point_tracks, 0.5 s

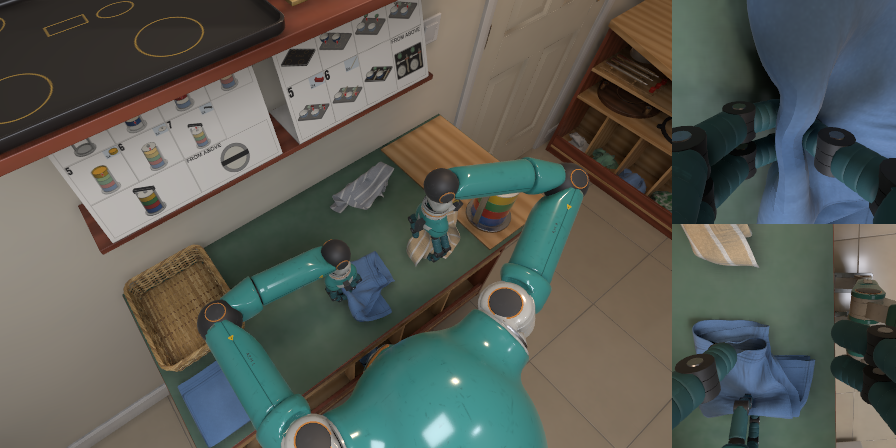R 225 50 1098, 3 55 83, 54 69 -48, 55, tips 0 -37 145, 12 35 146, -12 36 146. L 24 192 1226, 10 51 85, 87 -46 17, 3, tips 0 15 145, 12 -5 145, -12 -5 146. Base. Camera 1148, -3 -56 -83
0: (431.6, 215.9, 0.998)
1: (414.9, 232.4, 1.116)
2: (433.9, 253.6, 1.080)
3: (0.000, -0.037, 0.145)
4: (0.012, 0.035, 0.146)
5: (-0.012, 0.036, 0.146)
10: (339.3, 273.5, 1.124)
11: (346.9, 289.1, 1.228)
12: (339.8, 293.1, 1.224)
13: (0.000, 0.015, 0.145)
14: (0.012, -0.005, 0.145)
15: (-0.012, -0.005, 0.146)
base: (0.000, 0.000, 0.000)

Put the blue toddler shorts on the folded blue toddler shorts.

0: (431.5, 215.8, 0.998)
1: (414.8, 232.3, 1.116)
2: (433.9, 253.6, 1.080)
10: (341.5, 262.8, 1.084)
11: (346.9, 281.3, 1.187)
12: (340.5, 284.8, 1.183)
13: (0.000, -0.014, 0.128)
14: (0.012, 0.015, 0.134)
15: (-0.012, 0.017, 0.133)
